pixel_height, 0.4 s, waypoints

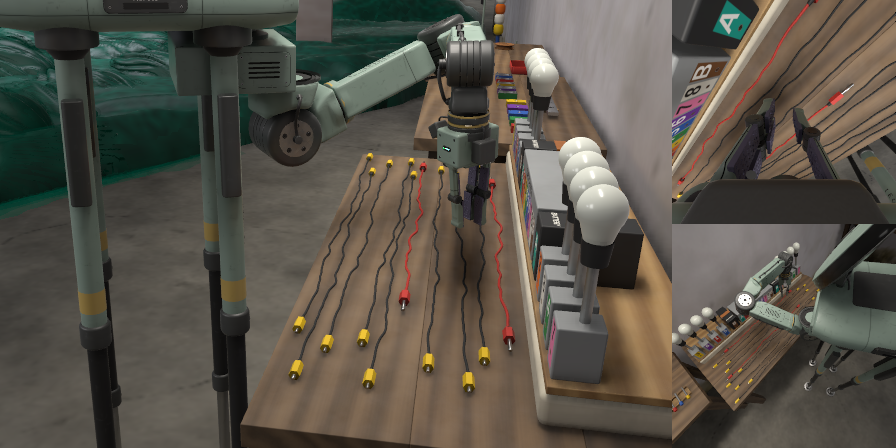R 222 446 1181, 7 100 5, -84 9 -53, 23. Base. Camera 588, 1 37 93, 100 -2 0

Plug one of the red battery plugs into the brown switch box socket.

R486251111501549495500 B500500500
